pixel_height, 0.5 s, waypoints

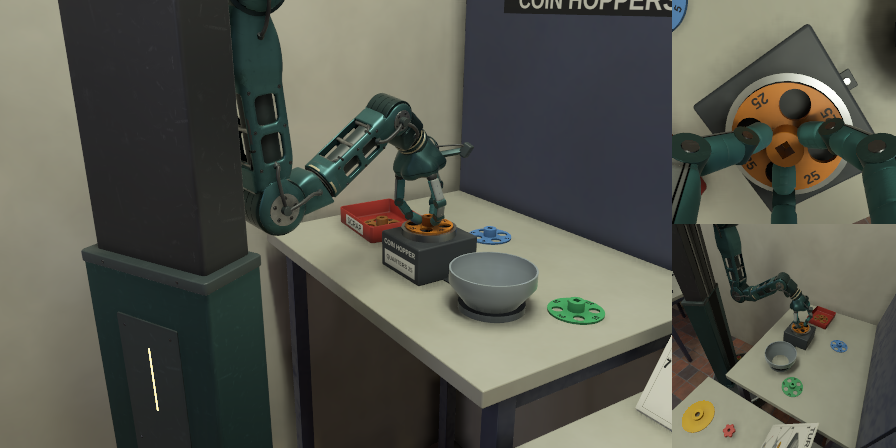R 170 422 1215, 19 98 8, -56 18 -81, 23, tips 0 -19 152, 18 10 152, -17 10 152. Base. Camera 534, -1 34 94, 100 3 0

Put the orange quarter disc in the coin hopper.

R428220099500500500485t500510495i487493494m513494494 B500500500
